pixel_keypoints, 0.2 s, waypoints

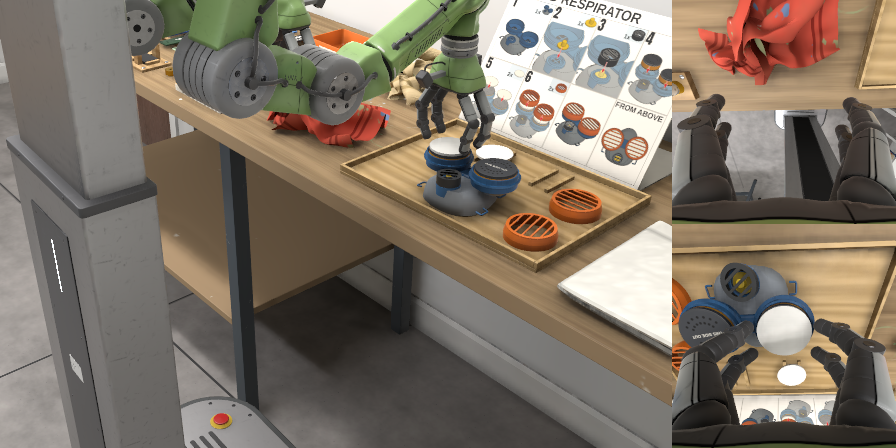R 199 -151 1469, 0 86 51, -66 -38 64, 67, tips 18 -41 147, 18 41 147, -18 41 146, -18 -41 146. L -91 -285 1603, 0 86 51, 61 40 -68, 126, tips 18 74 147, 18 -74 147, -18 -74 147, -18 74 147. Base. Camera 716, 0 -86 -51

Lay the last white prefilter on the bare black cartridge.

R629256507643367506603342507t500498500i500502500m500502500r500498500 L449178500473289500429256500 B501500500
